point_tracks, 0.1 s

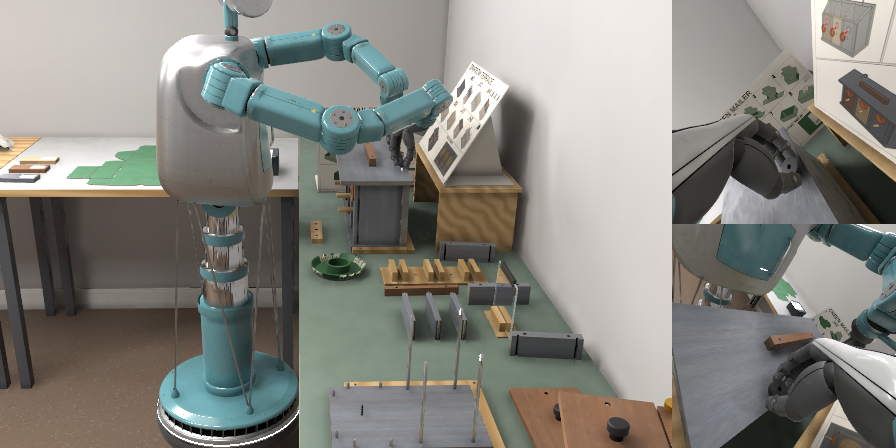R 183 -171 1991, -1 93 36, -52 -31 79, 19, tips 16 29 124, 25 63 125, 6 62 125. L 172 -256 2223, -1 93 36, 3 36 -93, 19, tips 16 -28 124, 24 -61 125, 6 -61 125. Base. Camera 788, 2 -93 -36
0: (404.0, 117.5, 1.948)
1: (406.1, 162.5, 1.976)
2: (397.7, 159.0, 2.007)
3: (0.016, 0.029, 0.124)
4: (0.025, 0.063, 0.125)
5: (0.006, 0.062, 0.125)
10: (392.9, 100.4, 2.179)
11: (391.9, 141.0, 2.204)
12: (390.6, 137.8, 2.241)
13: (0.016, -0.028, 0.124)
14: (0.024, -0.061, 0.125)
15: (0.006, -0.061, 0.125)
base: (0.000, 0.000, 0.000)

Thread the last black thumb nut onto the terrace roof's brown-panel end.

0: (403.9, 119.1, 1.950)
1: (404.4, 163.3, 1.983)
2: (399.2, 161.2, 2.003)
3: (0.018, 0.054, 0.115)
4: (0.022, 0.050, 0.121)
5: (0.005, 0.050, 0.120)
10: (392.9, 100.3, 2.179)
11: (391.8, 140.3, 2.212)
12: (391.0, 138.2, 2.234)
13: (0.019, -0.054, 0.115)
14: (0.022, -0.050, 0.121)
15: (0.006, -0.050, 0.120)
